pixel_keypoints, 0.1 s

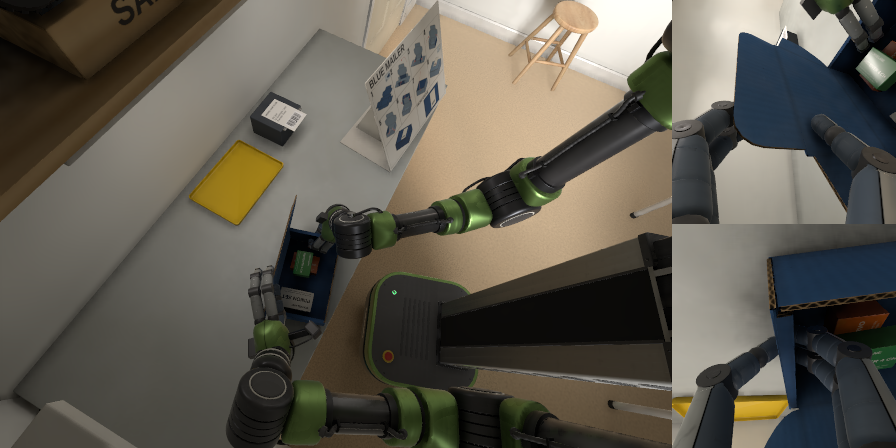R -52 39 826, -44 35 83, -17 87 -46, 3, tips 0 -10 145, 12 10 146, -12 10 146. L -128 115 593, -18 -75 63, 15 61 78, 52, tips 0 35 146, 12 -34 146, -12 -34 147. Base. Camera 1617, 9 -38 -92

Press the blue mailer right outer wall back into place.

R498499511481518508479525513t500524487i500482492m500479490 L439682501440600497437575506t500501500i500499501m500499500 B500500500
